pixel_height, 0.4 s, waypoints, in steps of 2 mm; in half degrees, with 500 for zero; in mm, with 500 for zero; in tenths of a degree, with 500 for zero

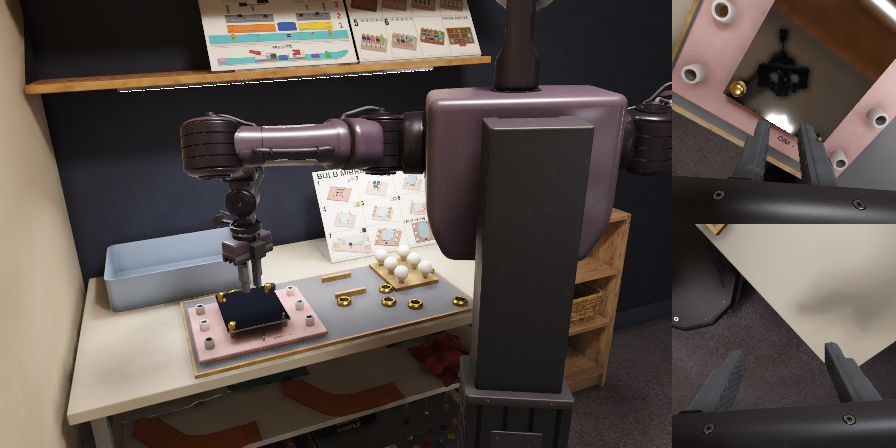R 484 537 1239, 0 100 0, 28 0 96, 69. L -219 536 1098, -1 100 1, 65 0 76, 25. Base. Camera 1459, -1 34 94, 100 4 0

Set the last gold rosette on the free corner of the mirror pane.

R531249461500500500500 L306267461499469499500 B500500500
